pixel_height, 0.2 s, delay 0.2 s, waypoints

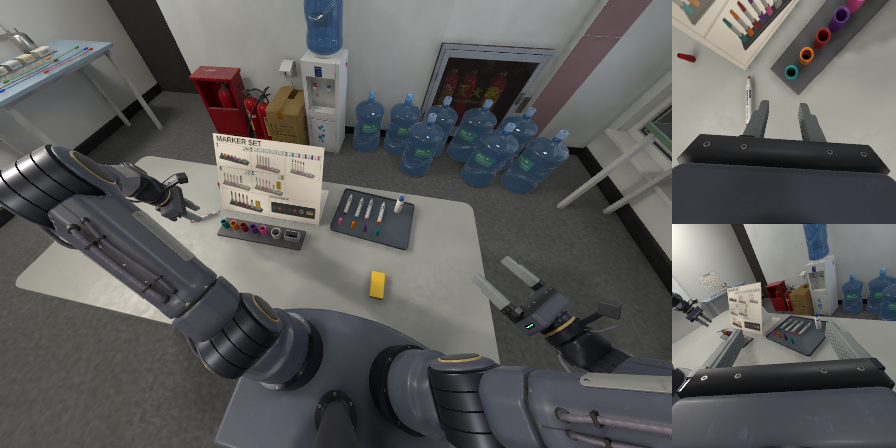R 354 472 192, -48 11 87, 86 24 45, 110. L -487 628 467, 21 95 23, 44 12 -89, 39. Base. Head 14 56. Camera 760, 0 83 56, 100 0 0

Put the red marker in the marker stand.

R494270288500500500500 L197209099482509532500 B500500500 E499500
